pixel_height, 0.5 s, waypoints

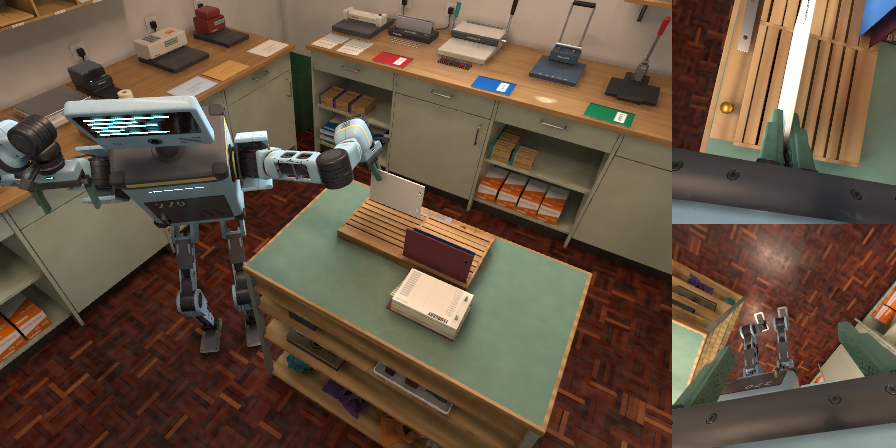R -672 732 839, 0 100 0, -99 0 -15, 110. L 156 980 1281, 41 87 -27, -55 0 -84, 4. Base. Camera 1166, 0 69 72, 100 0 0

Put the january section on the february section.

R071205434 L379165235500500500496
